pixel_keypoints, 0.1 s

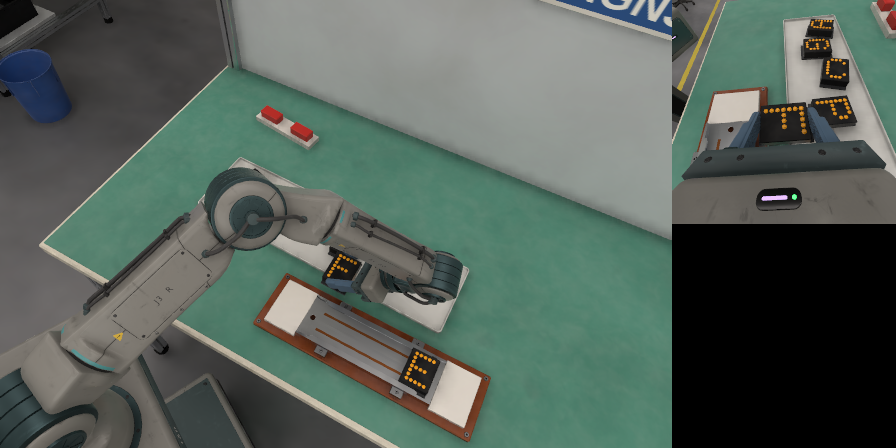R 12 90 930, -72 1 69, 47 -73 50, 67. Base. Camera 900, 4 -54 -84

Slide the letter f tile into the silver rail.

R538576495484591499502548493
